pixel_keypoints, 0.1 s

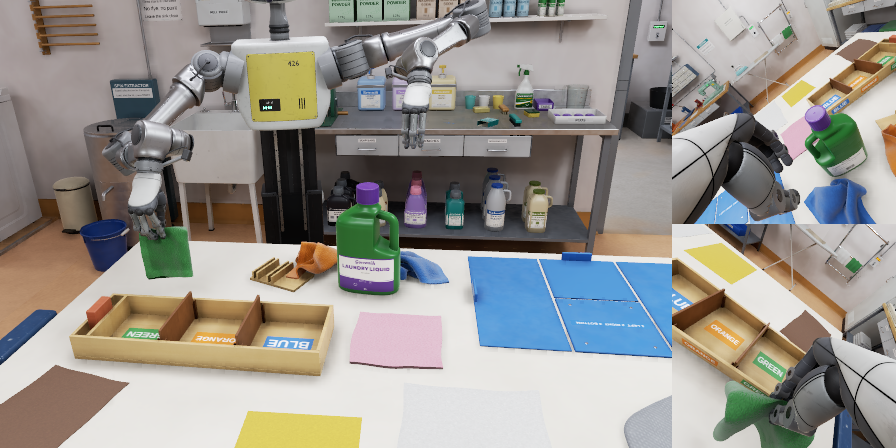R -432 23 1353, 6 83 56, -15 56 -81, 3, tips 16 34 136, 25 52 135, 6 55 137, -11 52 131. L 196 -219 1459, 4 92 39, 19 -39 90, 30, tips 15 -28 134, 25 -74 135, 7 -74 135, -11 -74 131. Base. Camera 746, -4 -92 -40

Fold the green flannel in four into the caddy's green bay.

R312467508327524509324530513t503528490i496488495m499490495r500501501 L574306500574370502572379498t500500500i500499500m500499500r500500500 B500500500
